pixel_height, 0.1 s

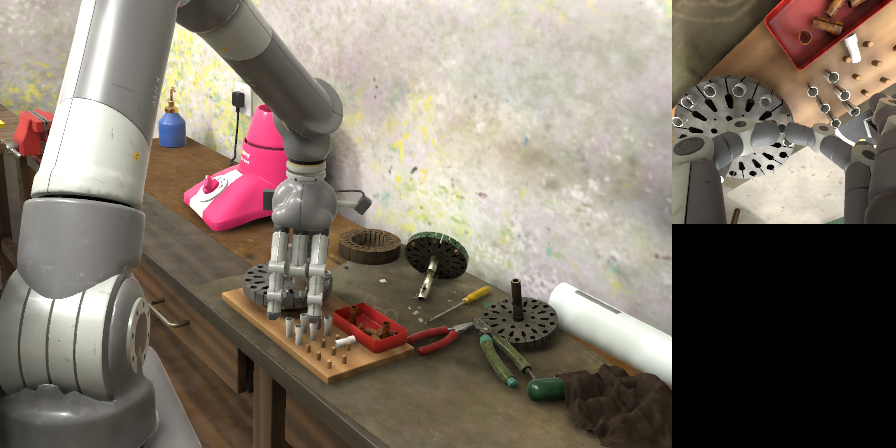R -29 534 1145, 0 100 0, -9 0 -100, 4, tips 0 -17 158, 30 97 176, 0 11 160, -30 97 176. Camera 611, 2 35 94, 100 -5 0

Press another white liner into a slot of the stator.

R301284072500500500496t500505497i500500500m500492496r500500500
